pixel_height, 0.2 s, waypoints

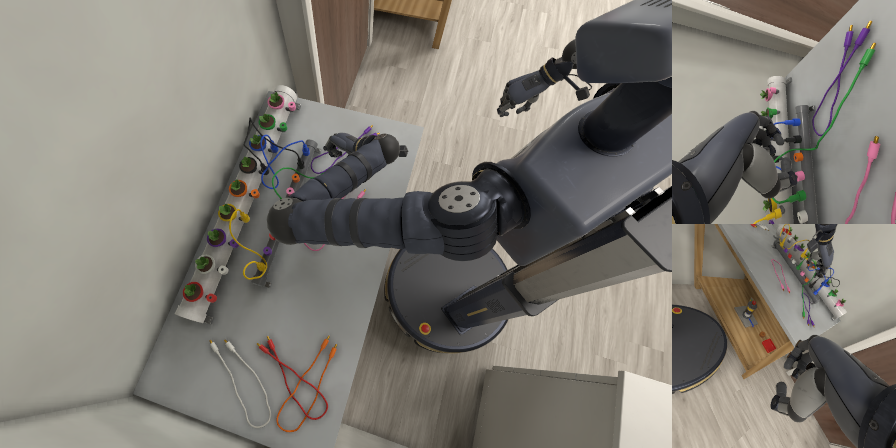R 473 966 677, 0 100 0, -98 0 -21, 12, tips 18 28 107, 18 66 108, 6 44 74, -10 41 66, -21 39 60. L -58 957 526, -56 80 -21, 35 0 -94, 11, tips 18 -29 106, 18 -66 108, 6 -43 74, -10 -40 66, -21 -39 59. Base. Camera 1106, -5 94 33, 100 5 0

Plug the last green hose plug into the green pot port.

R510113139500500500499t500500500i500500500m500500500r500500500l500500500 L342154137506491487501t500500500i500500500m500500500r500500500l499500500
